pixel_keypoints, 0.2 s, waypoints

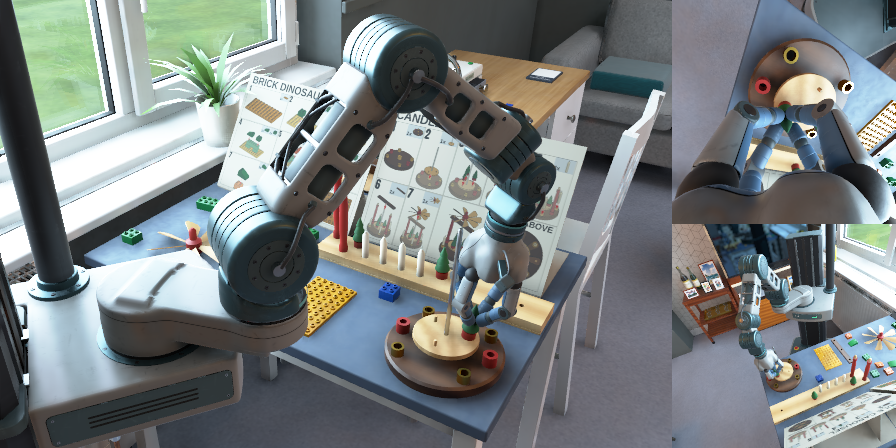R 230 145 1073, -13 83 54, -62 -49 61, 12, tips 0 -13 157, 17 0 157, 0 18 157, -14 0 156. Base. Camera 757, 0 -87 -50

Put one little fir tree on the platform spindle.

R658542500648642497630620503t500493500i506500500m500505499r493500500 B500500500
